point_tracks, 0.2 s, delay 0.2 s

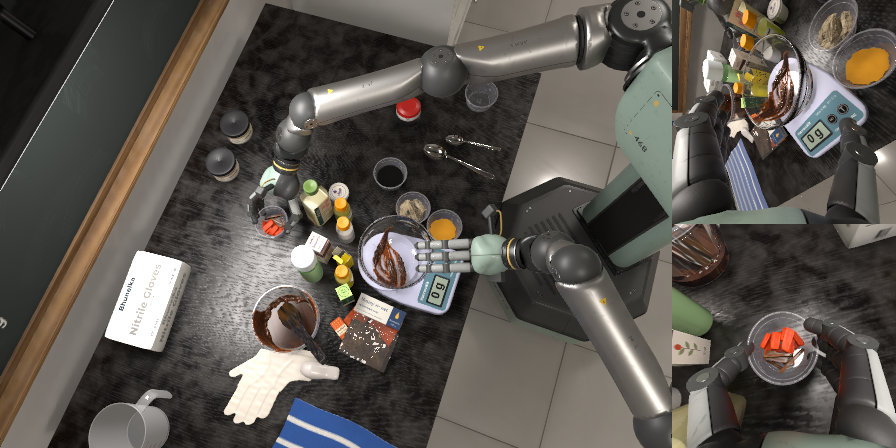R -156 -9 1275, -27 79 54, -87 -44 21, 68, tips 0 -45 145, 23 31 146, 0 40 147, -23 35 146. L 229 66 1105, -67 7 74, 74 0 67, 126, tips 0 76 145, 23 -74 147, 0 -74 147, -23 -74 147. Camera 1238, -9 -31 -95
0: (281.4, 177.6, 1.210)
1: (286.0, 227.4, 1.266)
2: (255.3, 211.4, 1.284)
3: (0.000, -0.045, 0.145)
4: (0.023, 0.031, 0.146)
5: (0.000, 0.040, 0.147)
6: (-0.023, 0.035, 0.146)
10: (495.5, 253.3, 1.016)
11: (464.4, 253.6, 1.154)
12: (422.3, 256.0, 1.056)
13: (0.000, 0.076, 0.145)
14: (0.023, -0.074, 0.147)
15: (0.000, -0.074, 0.147)
16: (-0.023, -0.074, 0.147)

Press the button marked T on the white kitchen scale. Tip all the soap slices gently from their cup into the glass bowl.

0: (278.0, 170.3, 1.170)
1: (280.1, 220.7, 1.227)
2: (253.8, 206.9, 1.243)
3: (0.000, -0.036, 0.144)
4: (0.023, 0.031, 0.145)
5: (0.000, 0.030, 0.146)
6: (-0.023, 0.031, 0.146)
10: (500.3, 248.0, 0.976)
11: (467.4, 248.9, 1.114)
12: (423.9, 251.0, 1.016)
